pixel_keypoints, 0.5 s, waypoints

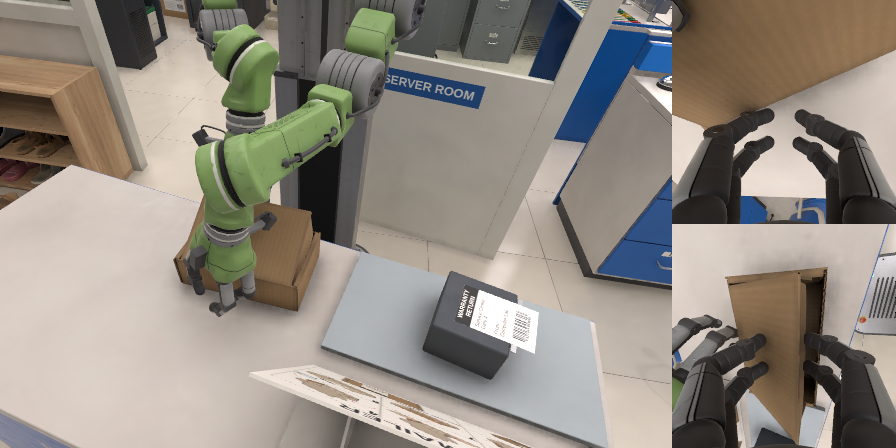R -160 -16 683, -12 88 47, 23 -43 87, 40, tips 18 -27 146, 18 29 147, -18 30 147, -18 -27 145. L -189 107 622, -29 65 70, 69 65 -32, 22, tips 18 19 147, 18 -19 146, -18 -19 147, -18 19 147. Base. Camera 573, 6 -73 -68

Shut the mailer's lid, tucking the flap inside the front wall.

R414394540405497534415485513t500502500i500495499m500496499r500503500 L388529500390614499373584502t500501500i500498501m500500500r500500500 B500500500
